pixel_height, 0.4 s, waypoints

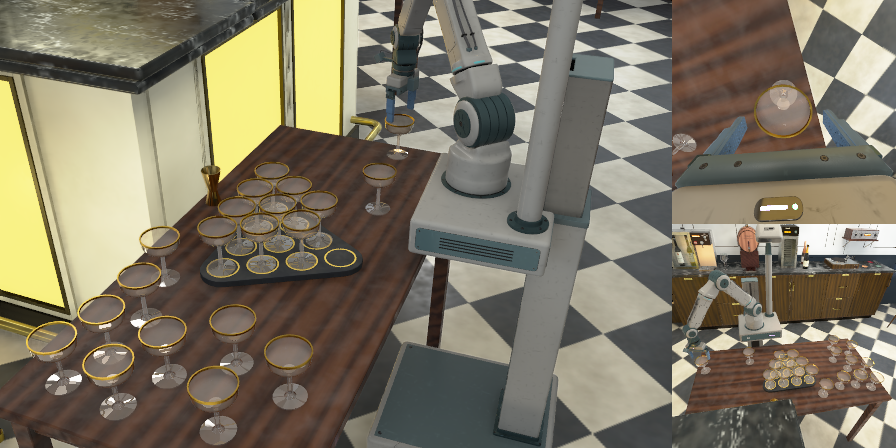R 199 870 1976, -1 100 0, 58 0 82, 106. Base. Camera 1015, 1 54 84, 100 -1 0

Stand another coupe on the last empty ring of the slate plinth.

R398121108 B500500500
